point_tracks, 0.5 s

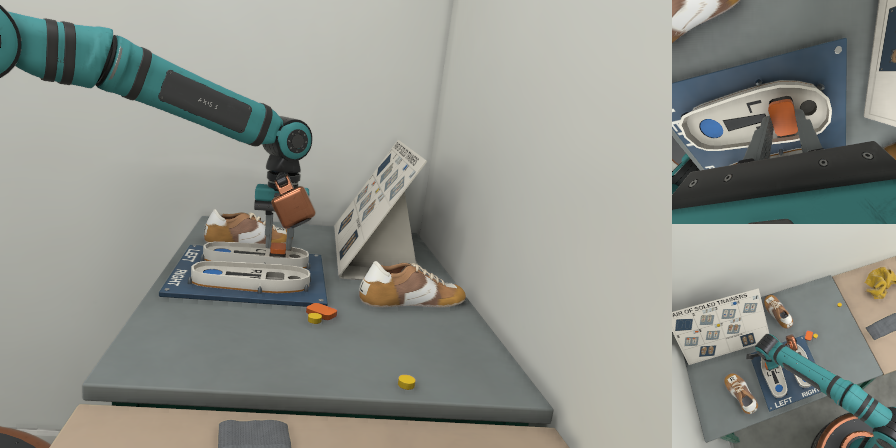R -123 40 1179, -10 96 25, 99 8 9, 32. Camera 394, 10 -96 -24
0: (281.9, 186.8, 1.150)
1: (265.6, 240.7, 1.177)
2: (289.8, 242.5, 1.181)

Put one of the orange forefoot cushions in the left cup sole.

0: (281.4, 193.2, 1.153)
1: (267.5, 247.0, 1.180)
2: (287.0, 248.4, 1.185)
